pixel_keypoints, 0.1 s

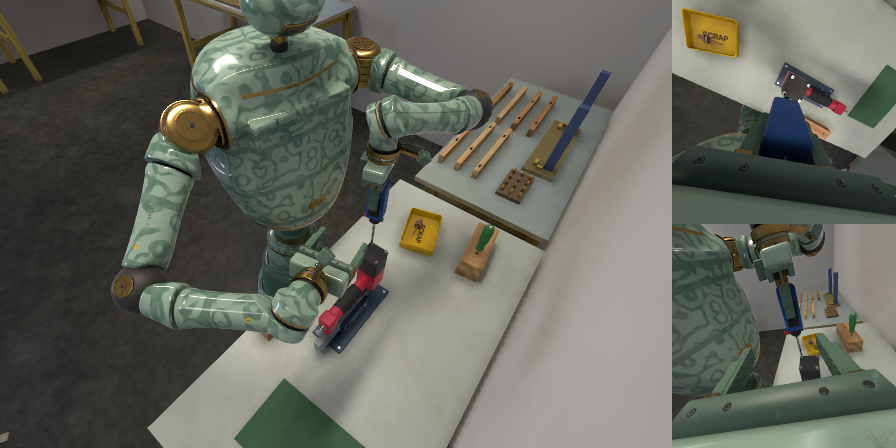R 12 36 742, 42 -55 72, 90 35 -26, 85. L 96 -59 838, -2 68 74, -41 67 -62, 42. Base. Camera 968, 2 -66 -75

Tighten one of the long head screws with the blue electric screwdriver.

R478581500 L544403506535474510543454502 B500500500
